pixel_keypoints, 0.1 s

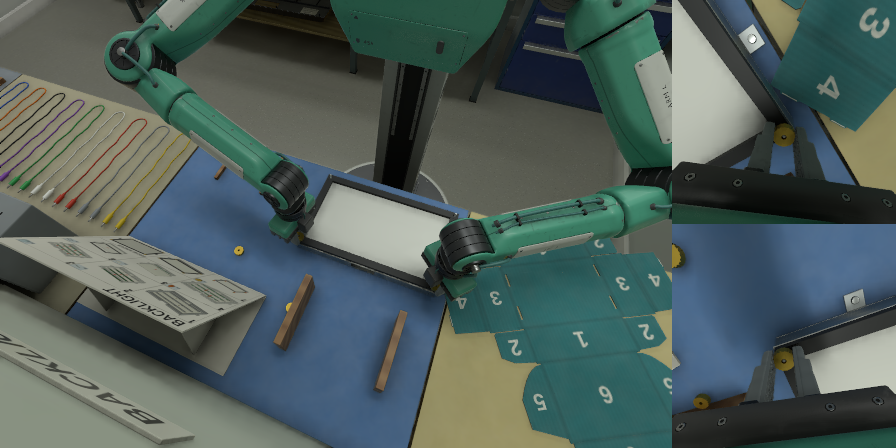R -91 29 830, 3 49 87, 54 -74 40, 20. L 225 137 757, 2 49 87, 43 78 -45, 22. Base. Camera 1549, -3 -49 -87

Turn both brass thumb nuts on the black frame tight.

R455476499459518506466513492 L613559499599596506599583494 B500500500
